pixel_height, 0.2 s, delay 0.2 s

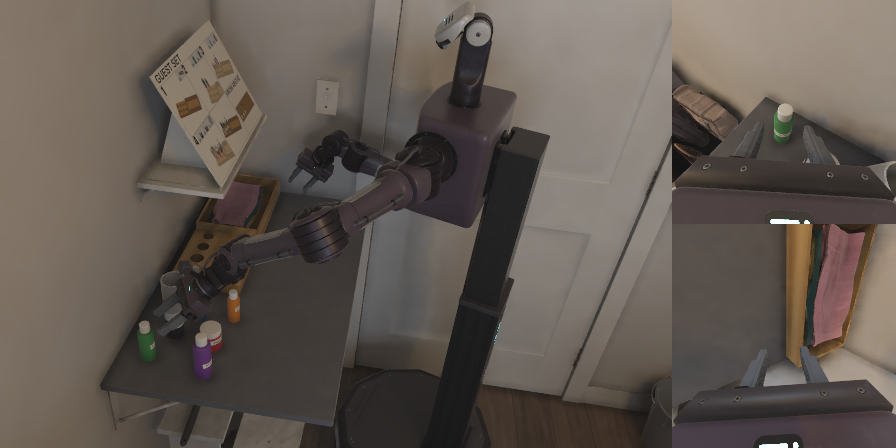R -44 1042 1710, -51 83 21, -85 -53 3, 45. L -334 1051 1065, -74 61 -28, -35 0 94, 56. Base. Camera 1160, 4 57 82, 100 -7 0

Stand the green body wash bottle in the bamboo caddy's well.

R298182118500500500500 L155326096500500499500 B500500500
